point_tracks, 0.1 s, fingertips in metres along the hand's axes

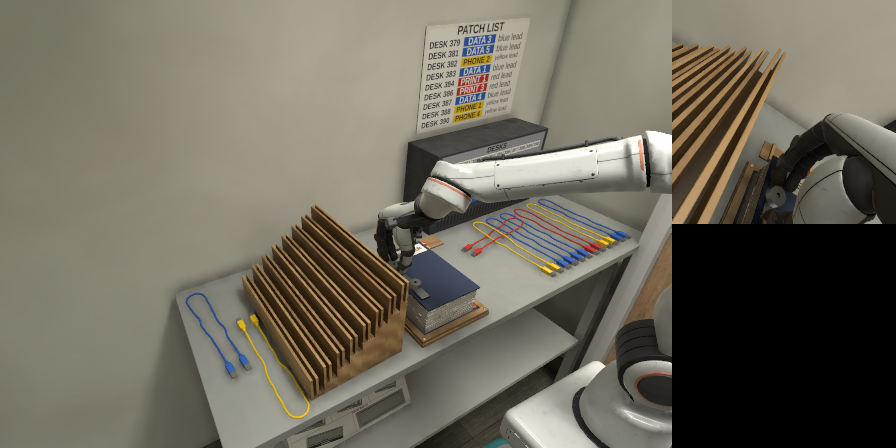R 143 89 950, 3 84 54, -39 -49 78, 33, tips 22 39 177, 34 93 178, 9 94 178, -14 57 94, -30 55 84. Base. Camera 705, -1 -85 -53
0: (397.2, 217.8, 0.885)
1: (400.2, 266.4, 0.930)
2: (388.9, 254.0, 0.971)
3 thumb: (0.022, 0.039, 0.177)
4 index: (0.034, 0.093, 0.178)
5 middle: (0.009, 0.094, 0.178)
6 ring: (-0.014, 0.057, 0.094)
7 little: (-0.030, 0.055, 0.084)
base: (0.000, 0.000, 0.000)

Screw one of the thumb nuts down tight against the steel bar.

0: (398.4, 217.5, 0.886)
1: (402.1, 265.5, 0.932)
2: (387.3, 254.5, 0.969)
3 thumb: (0.021, 0.039, 0.177)
5 middle: (0.009, 0.093, 0.178)
6 ring: (-0.014, 0.057, 0.093)
7 little: (-0.030, 0.056, 0.084)
